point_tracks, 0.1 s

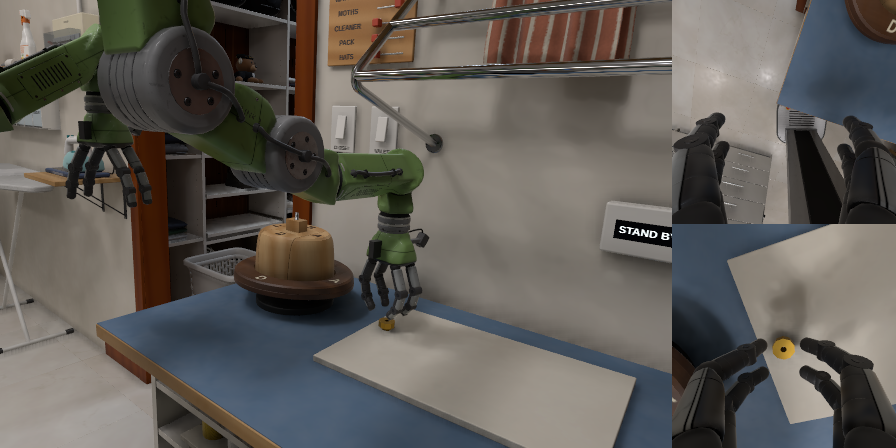R 99 157 915, -5 98 21, 61 19 -77, 36, tips 18 -26 147, 18 26 146, -18 26 147, -18 -26 146. L -423 -54 889, -4 98 21, 92 12 -37, 126, tips 18 74 147, 18 -74 147, -18 -74 147, -18 74 147. Base. Camera 403, 4 -98 -21
0: (391.0, 244.1, 0.890)
1: (376.8, 300.0, 0.937)
2: (396.9, 309.5, 0.894)
3: (0.018, -0.026, 0.147)
4: (0.018, 0.026, 0.146)
5: (-0.018, 0.026, 0.147)
6: (-0.018, -0.026, 0.146)
10: (103.6, 128.3, 0.864)
11: (137.9, 197.7, 0.862)
12: (79.3, 190.3, 0.916)
13: (0.018, 0.074, 0.147)
14: (0.018, -0.074, 0.147)
15: (-0.018, -0.074, 0.147)
16: (-0.018, 0.074, 0.147)
base: (0.000, 0.000, 0.000)

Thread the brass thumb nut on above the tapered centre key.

0: (390.8, 245.1, 0.891)
1: (377.0, 301.0, 0.937)
2: (396.4, 310.3, 0.895)
3: (0.018, -0.023, 0.147)
4: (0.018, 0.023, 0.146)
5: (-0.018, 0.024, 0.147)
6: (-0.018, -0.024, 0.146)
10: (103.5, 128.3, 0.864)
11: (137.9, 197.7, 0.863)
12: (79.3, 190.3, 0.917)
